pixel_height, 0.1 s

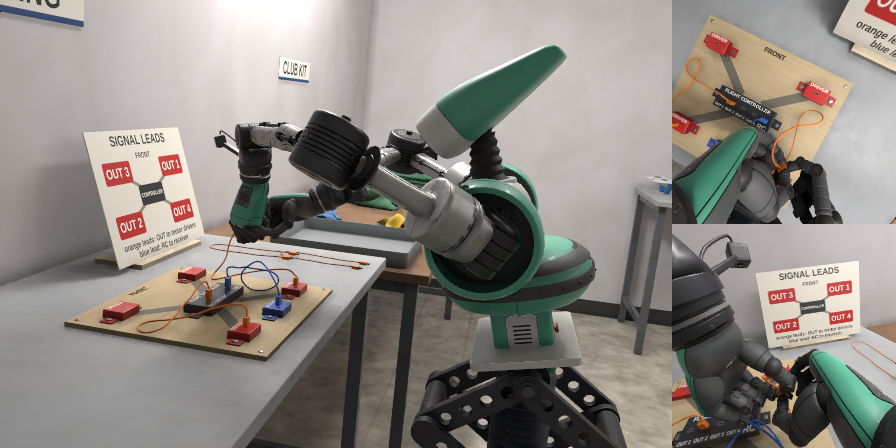R -138 298 1384, -52 71 -47, -75 -11 65, 3, tips 18 34 106, 18 59 108, 7 45 62, -10 43 56, -22 42 51. L -131 296 1389, 40 67 62, 48 -73 48, 0, tips 17 -37 106, 19 -55 108, 7 -44 66, -9 -40 59, -21 -40 53. Base. Camera 419, 1 19 98, 100 -8 0

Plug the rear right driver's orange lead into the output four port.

R257234121500500500502t500498501i500502500m500499501r500500500l500500500 L261233123500500500501t503480485i505521484m500500497r500499498l500499498 B500500500
